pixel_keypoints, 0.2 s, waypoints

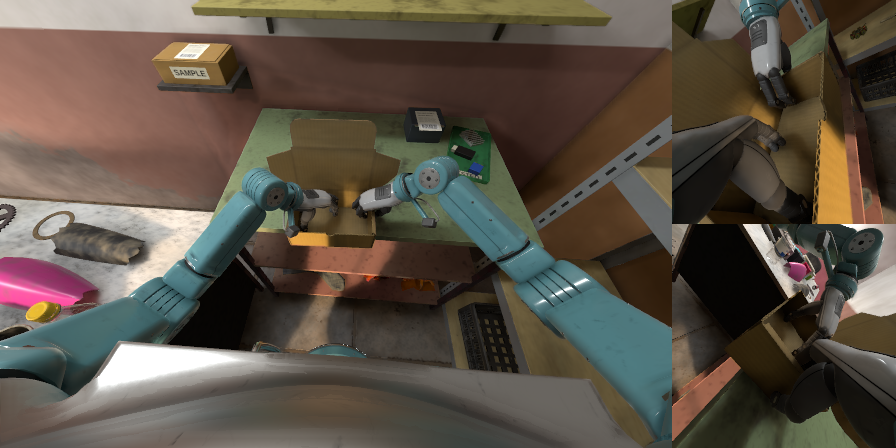R 96 -26 627, 1 33 94, -100 -7 4, 10, tips 16 37 121, 20 61 123, 4 63 123. L -46 -10 630, 0 53 85, -79 53 -32, 88, tips 15 5 124, 21 -97 126, 4 -97 124. Base. Head 4 57. Camera 1340, 0 -54 -84

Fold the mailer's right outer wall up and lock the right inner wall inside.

R537454515535485510527484510t499501499i500500500m500501500 L479459522468513521496486515t499499500i500501500m500499501 B500500500
